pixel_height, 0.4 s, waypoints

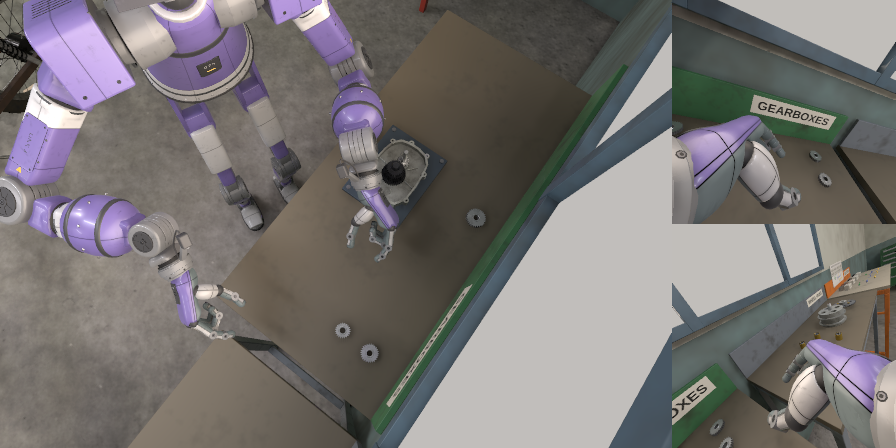R -209 920 65, 79 57 -22, -27 0 -96, 30, tips 15 16 124, 15 77 126, 7 44 74, -10 40 66. L 56 967 213, -37 61 -70, -89 -1 46, 32, tips 15 -14 124, 15 -79 125, 6 -44 74, -10 -40 66. Base. Camera 1081, -1 96 27, 100 1 0

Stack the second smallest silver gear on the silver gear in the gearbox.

R233317161500500500499t500500500m500500500r500500500 L346316032499498500500t500500500i500500500m499500500r500499499
